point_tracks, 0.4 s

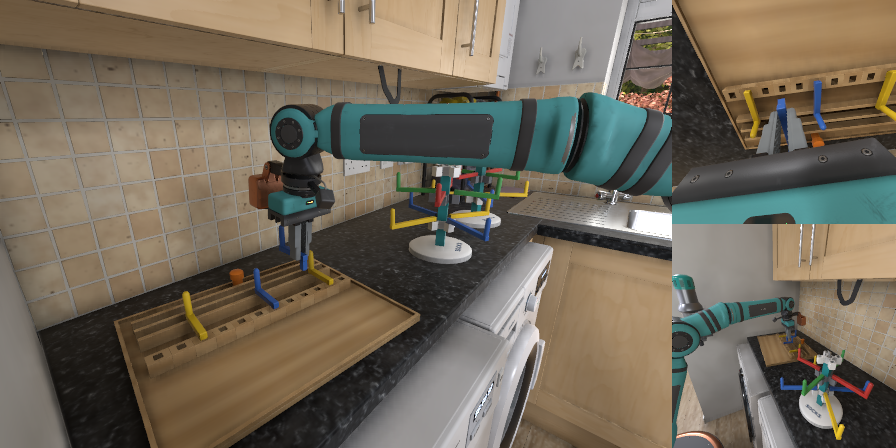R -70 52 609, -6 92 39, -70 24 -67, 11. Base. Camera 363, -2 -95 -31
0: (300.1, 190.4, 0.563)
1: (304.9, 248.0, 0.620)
2: (292.4, 252.7, 0.599)
base: (0.000, 0.000, 0.000)

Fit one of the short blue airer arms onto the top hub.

0: (357.2, 146.6, 0.605)
1: (350.3, 204.5, 0.658)
2: (346.5, 206.9, 0.641)
